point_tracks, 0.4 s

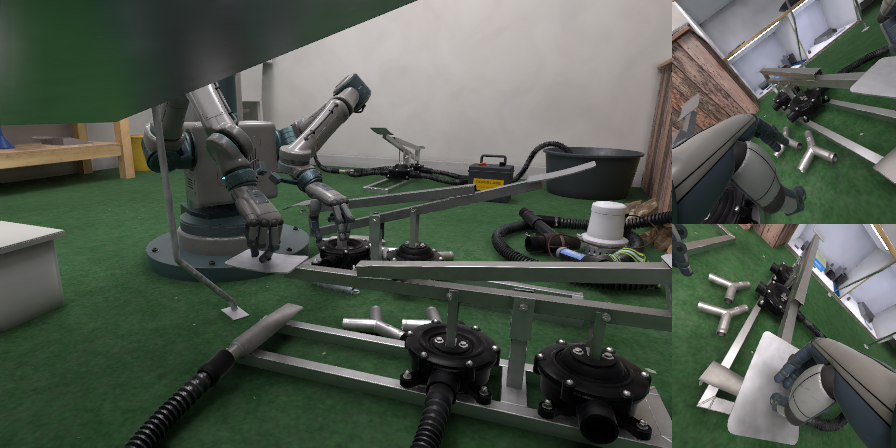R -150 59 901, -16 94 29, 79 30 -53, 13, tips 15 33 122, 23 60 122, 6 61 122, -9 31 78, -18 32 70. L -11 27 1068, 10 99 6, -79 4 61, 60, tips 15 -10 122, 24 -85 123, 6 -85 123, -9 -31 79, -18 -32 70. Camera 495, 0 -97 -26
0: (267.1, 194.9, 0.866)
1: (254.3, 249.6, 0.909)
2: (265.8, 255.1, 0.892)
3: (0.015, 0.033, 0.122)
4: (0.023, 0.060, 0.122)
5: (0.006, 0.061, 0.122)
6: (-0.009, 0.031, 0.078)
7: (-0.018, 0.032, 0.070)
10: (325.3, 184.1, 1.061)
11: (317.3, 234.9, 1.093)
12: (343.9, 234.0, 1.044)
13: (0.015, -0.010, 0.122)
14: (0.024, -0.085, 0.123)
15: (0.006, -0.085, 0.123)
16: (-0.009, -0.031, 0.079)
17: (-0.018, -0.032, 0.070)

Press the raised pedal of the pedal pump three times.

0: (271.5, 146.8, 0.838)
1: (256.5, 205.0, 0.883)
2: (270.5, 210.7, 0.863)
3: (0.015, 0.032, 0.122)
4: (0.024, 0.068, 0.124)
5: (0.007, 0.065, 0.124)
6: (-0.009, 0.031, 0.077)
7: (-0.017, 0.032, 0.070)
10: (325.4, 184.4, 1.061)
11: (317.3, 235.1, 1.093)
12: (344.0, 234.4, 1.044)
15: (0.006, -0.085, 0.124)
16: (-0.009, -0.031, 0.078)
17: (-0.017, -0.033, 0.070)
